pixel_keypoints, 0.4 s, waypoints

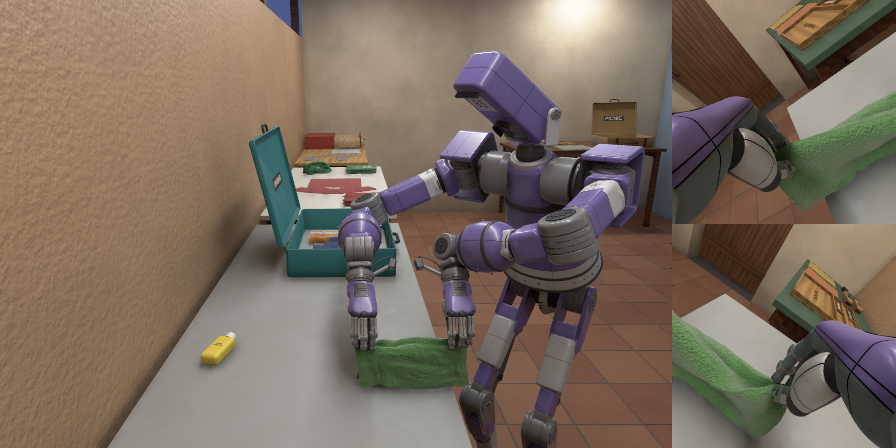R 74 272 1115, 2 99 16, -3 16 -99, 2, tips 18 44 122, 24 61 126, 5 61 125, -12 54 122. L 269 270 1110, 2 99 16, 3 -16 99, 0, tips 17 -45 121, 23 -61 126, 4 -59 125, -12 -54 122. Base. Camera 683, -2 -96 -28

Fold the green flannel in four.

R529600527530670525530674532t502525486i496479492m500489495r500501500 L613599527612667531613674526t502476487i497522491m500509496r500500500 B500500500
